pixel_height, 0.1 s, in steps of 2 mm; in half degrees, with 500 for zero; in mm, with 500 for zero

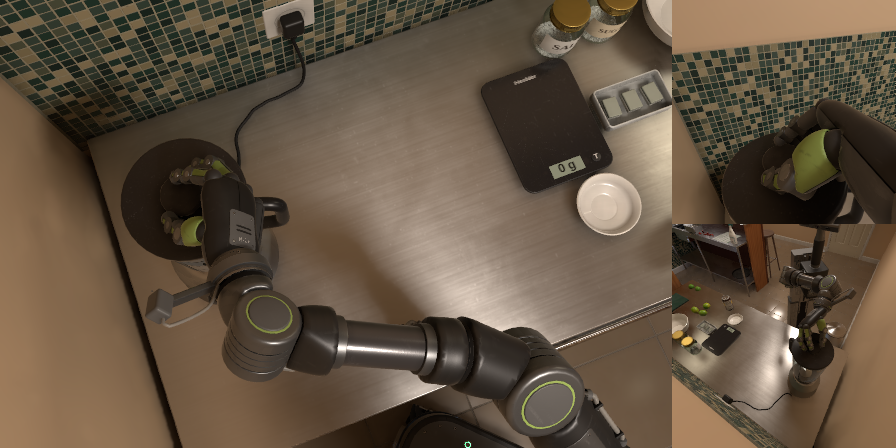R -169 729 202, -69 65 32, 31 -13 94, 37, tips 16 21 114, 25 67 113, 6 82 115, -12 48 55, -26 46 51. Camera 2039, 1 97 23, 100 -1 0

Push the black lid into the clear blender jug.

R181196651500500500485t502524493i500497500m500480495r500500500l500500500
